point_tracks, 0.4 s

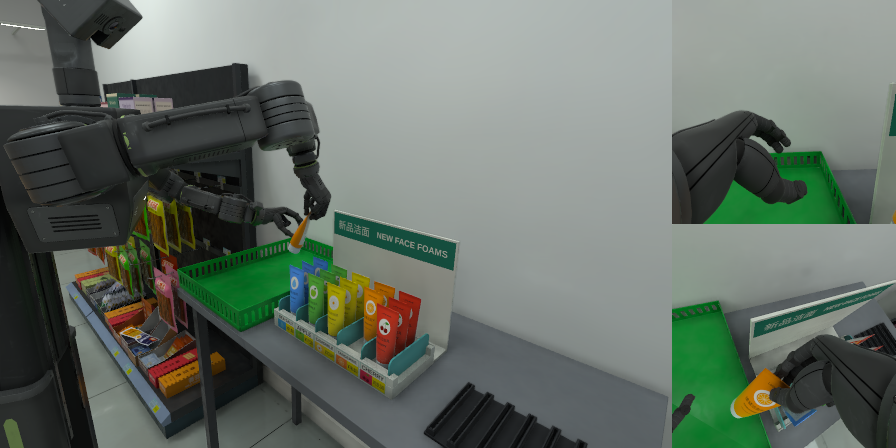R -69 -28 982, -39 77 51, 88 47 -2, 4, tips 13 30 104, 20 47 105, 5 47 105, -8 34 48, -18 34 44. L -123 16 1135, 72 68 15, -39 57 -72, 44, tips 13 -11 104, 20 -67 106, 6 -67 105, -8 -34 53, -18 -34 47. Base. Camera 535, 1 -96 -28
0: (326.4, 175.3, 0.921)
1: (305.5, 210.5, 0.983)
2: (313.3, 214.7, 0.982)
3: (0.013, 0.030, 0.104)
4: (0.020, 0.047, 0.105)
5: (0.005, 0.047, 0.105)
6: (-0.008, 0.034, 0.048)
7: (-0.018, 0.034, 0.044)
10: (266.0, 201.6, 1.117)
11: (290.2, 234.3, 1.112)
12: (299.8, 222.4, 1.158)
13: (0.013, -0.011, 0.104)
14: (0.020, -0.067, 0.106)
15: (0.006, -0.067, 0.105)
16: (-0.008, -0.034, 0.053)
17: (-0.018, -0.034, 0.047)
base: (0.000, 0.000, 0.000)

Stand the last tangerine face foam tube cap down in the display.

0: (332.7, 159.7, 0.837)
1: (313.7, 205.0, 0.883)
2: (321.6, 207.1, 0.887)
3: (0.014, 0.045, 0.099)
4: (0.018, 0.041, 0.103)
5: (0.004, 0.039, 0.101)
10: (290.0, 194.0, 1.152)
11: (303.9, 230.9, 1.164)
12: (315.2, 220.3, 1.206)
14: (0.019, -0.067, 0.106)
16: (-0.008, -0.034, 0.055)
17: (-0.018, -0.033, 0.049)
